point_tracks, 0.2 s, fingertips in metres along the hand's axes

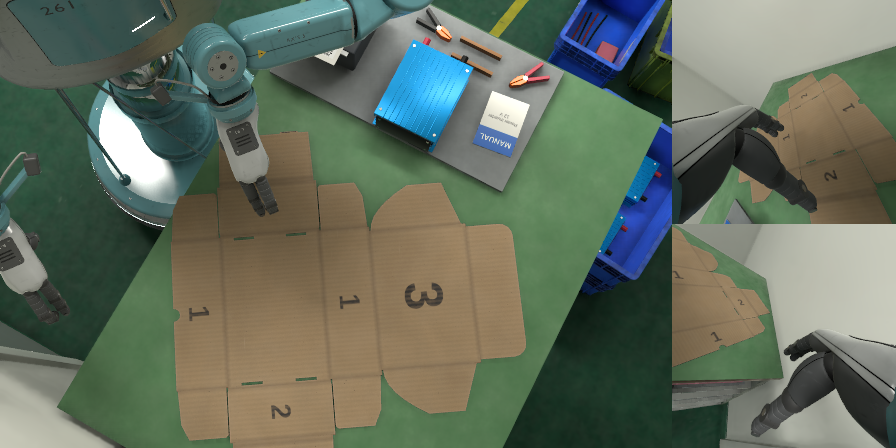R -419 73 1215, 0 21 98, 40 90 -19, 96, tips 15 -12 123, 21 106 124, 4 106 125. L -128 -75 1244, 0 21 98, -40 -90 19, 96, tips 15 12 123, 21 -106 124, 4 -106 125. Base. Camera 1408, 0 -21 -98
0: (14.3, 259.6, 1.098)
1: (32.3, 237.3, 1.226)
2: (58.8, 310.2, 1.204)
3 thumb: (0.015, -0.012, 0.123)
4 index: (0.021, 0.106, 0.124)
5 middle: (0.004, 0.106, 0.125)
10: (239.2, 148.5, 1.127)
11: (233.8, 138.1, 1.255)
12: (263.2, 207.6, 1.233)
13 thumb: (0.015, 0.012, 0.123)
14 index: (0.021, -0.106, 0.124)
15 middle: (0.004, -0.106, 0.125)
base: (0.000, 0.000, 0.000)

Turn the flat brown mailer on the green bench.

0: (17.6, 261.1, 1.110)
1: (35.2, 238.9, 1.238)
2: (61.4, 311.1, 1.216)
10: (240.2, 150.7, 1.140)
11: (234.8, 140.2, 1.268)
12: (264.0, 208.9, 1.246)
